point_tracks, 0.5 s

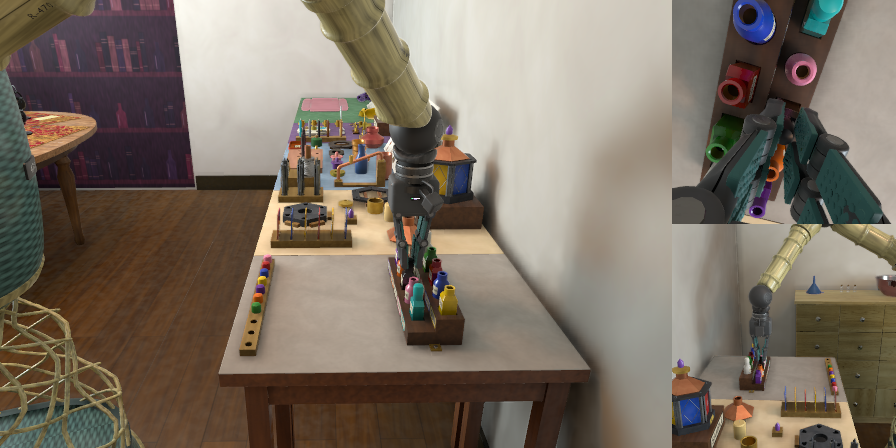R 135 55 896, 1 92 39, -100 2 -1, 12. Camera 494, 0 -92 -39
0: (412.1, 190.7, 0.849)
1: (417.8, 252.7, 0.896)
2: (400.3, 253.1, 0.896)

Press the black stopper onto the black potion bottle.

0: (412.4, 191.8, 0.851)
1: (414.0, 253.9, 0.898)
2: (403.1, 254.0, 0.897)
